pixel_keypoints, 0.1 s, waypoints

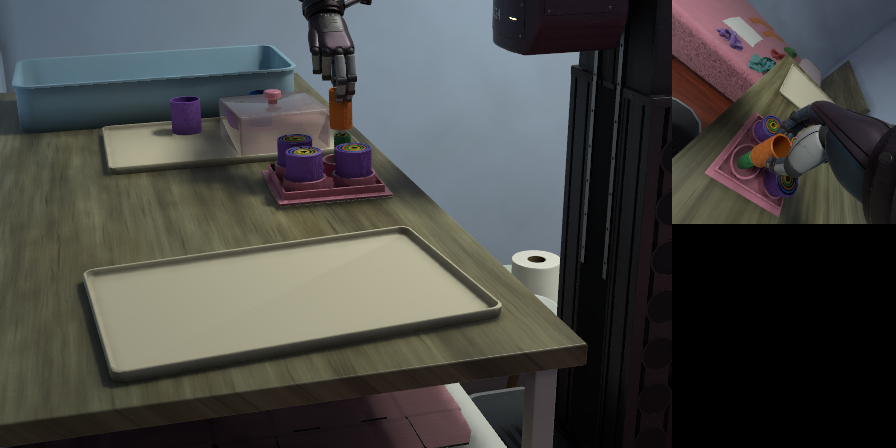R 7 -199 1531, 2 94 34, 21 33 -92, 29, tips 13 16 105, 20 58 105, 5 58 105, -8 36 47, -18 35 43. Base. Camera 475, -2 -94 -34

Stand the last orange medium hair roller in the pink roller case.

R505193503503309499508316508t501509499i499496499m500495498r500500500l501499500 B500500500
